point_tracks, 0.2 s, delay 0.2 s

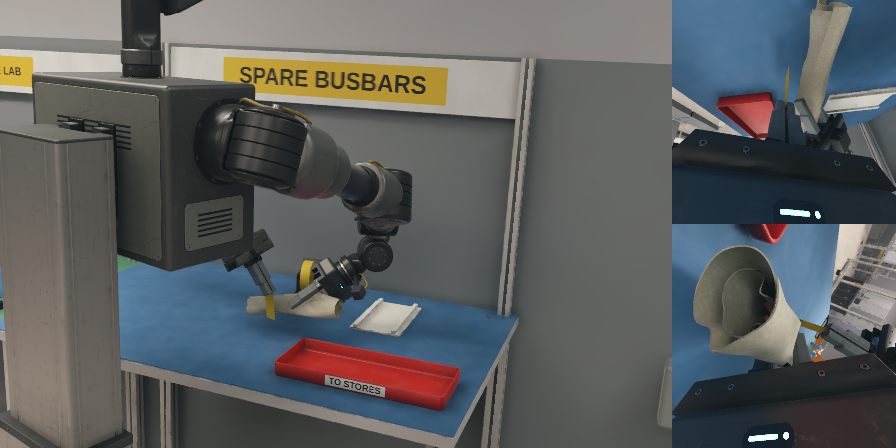R -86 181 1639, -83 56 1, -40 -57 -72, 19. L -148 140 1609, 47 88 5, 59 -36 72, 1. Base. Camera 1514, 4 -97 -23
0: (340.9, 274.6, 1.637)
1: (299.8, 309.4, 1.653)
2: (292.1, 300.9, 1.625)
10: (240.2, 239.2, 1.603)
11: (270.0, 285.6, 1.617)
12: (263.5, 289.9, 1.602)
base: (0.000, 0.000, 0.000)

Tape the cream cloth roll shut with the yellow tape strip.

0: (341.0, 274.3, 1.637)
1: (299.4, 308.6, 1.651)
2: (292.5, 300.9, 1.626)
10: (253.7, 232.6, 1.654)
11: (276.0, 281.6, 1.637)
12: (269.7, 282.4, 1.618)
